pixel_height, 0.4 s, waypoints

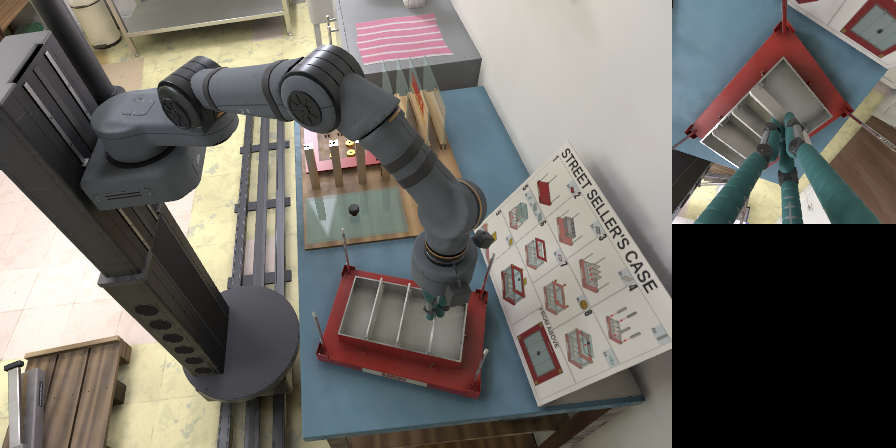R 110 759 389, -1 100 0, 96 1 -28, 7. Base. Camera 875, -8 77 63, 99 10 0

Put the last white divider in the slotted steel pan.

R432312106499501499493
